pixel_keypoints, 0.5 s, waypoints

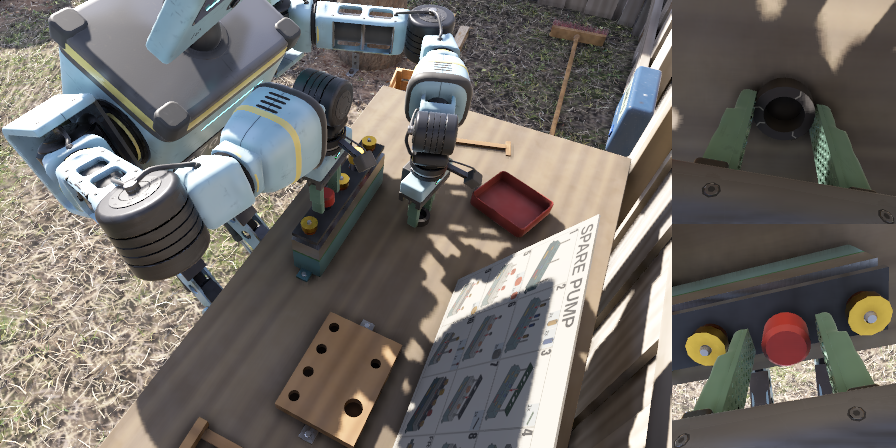R -18 -51 885, 1 64 77, -47 68 -56, 46. L 170 -22 1010, 1 64 77, -62 61 -50, 41. Base. Camera 784, -1 -64 -77

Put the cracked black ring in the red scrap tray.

R484363462500418478471473454 L591414493576490496589467492 B500500500
